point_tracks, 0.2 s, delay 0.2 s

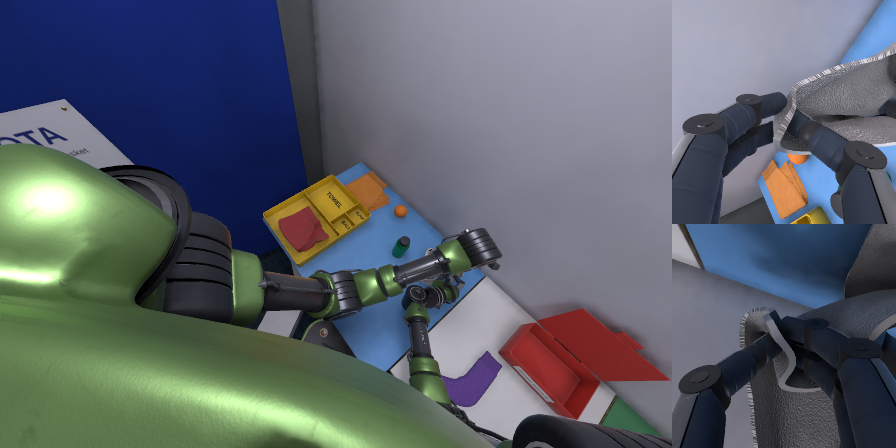R 455 200 879, 60 -33 73, -80 -26 54, 0, tips 0 -8 145, 12 5 147, -12 5 148. L 420 58 730, 50 -27 83, -22 88 42, 0, tips 0 6 145, 12 -6 147, -12 -8 143. Base. Camera 933, 0 -50 -87
0: (443.3, 290.7, 0.792)
1: (453.7, 274.9, 0.874)
2: (448.2, 272.9, 0.885)
3: (0.000, -0.008, 0.145)
4: (0.012, 0.005, 0.147)
5: (-0.012, 0.005, 0.148)
10: (463.1, 255.2, 0.631)
11: (462.6, 243.5, 0.734)
12: (465.5, 238.3, 0.726)
13: (0.000, 0.006, 0.145)
14: (0.012, -0.006, 0.147)
15: (-0.012, -0.008, 0.143)
base: (0.000, 0.000, 0.000)

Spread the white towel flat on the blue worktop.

0: (452.2, 290.9, 0.769)
1: (457.2, 273.7, 0.862)
2: (451.3, 272.6, 0.871)
3: (0.000, 0.015, 0.131)
4: (0.012, -0.014, 0.136)
5: (-0.012, -0.016, 0.136)
10: (461.2, 253.1, 0.625)
11: (462.4, 241.5, 0.726)
12: (465.0, 236.1, 0.718)
13: (0.000, -0.012, 0.135)
14: (0.012, 0.013, 0.137)
15: (-0.012, 0.002, 0.139)
